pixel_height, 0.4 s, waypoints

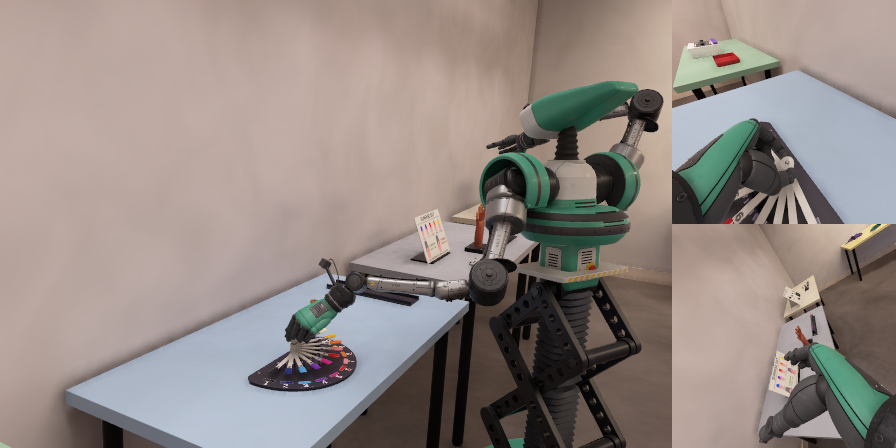R 595 133 2151, -77 34 54, 60 12 79, 96, tips 15 -12 123, 21 106 124, 4 106 125, -13 107 122, -28 104 102. L -85 605 1444, -38 84 38, 70 -1 71, 8, tips 15 -32 124, 15 -64 125, 7 -44 69, -10 -41 61, -22 -40 55. Base. Camera 677, 1 20 98, 100 -4 0

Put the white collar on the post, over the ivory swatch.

R495147544 L294337065500500500492t500496499i500504499m500500500r500501500l500500500 B500500500
